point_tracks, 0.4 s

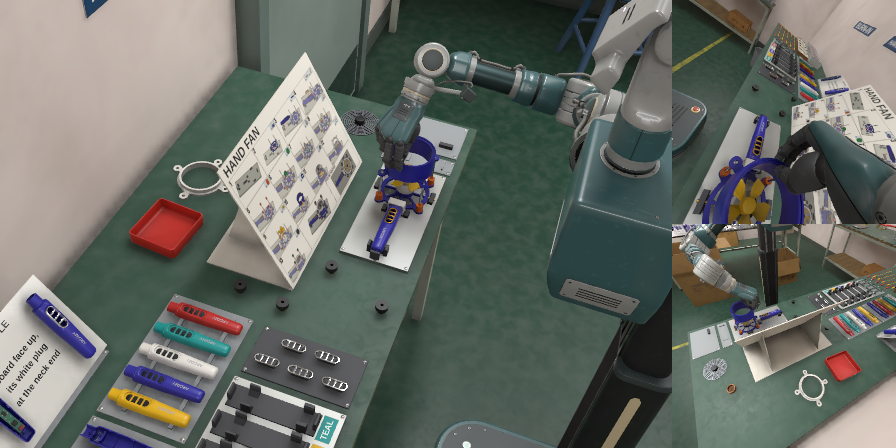R 131 -129 1637, -7 71 70, -58 54 -61, 0, tips 15 39 123, 23 53 125, 6 53 125, -10 43 56, -22 42 51. Base. Camera 1963, 5 -69 -72
0: (405.0, 115.9, 1.553)
1: (399.9, 159.6, 1.644)
2: (394.9, 164.3, 1.631)
3: (0.015, 0.039, 0.123)
4: (0.023, 0.053, 0.125)
5: (0.006, 0.053, 0.125)
6: (-0.010, 0.043, 0.056)
7: (-0.022, 0.042, 0.051)
base: (0.000, 0.000, 0.000)

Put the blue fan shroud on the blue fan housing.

0: (404.3, 119.2, 1.560)
1: (399.3, 162.4, 1.650)
2: (394.3, 167.1, 1.638)
3: (0.020, 0.082, 0.095)
4: (0.019, 0.031, 0.113)
5: (0.004, 0.029, 0.108)
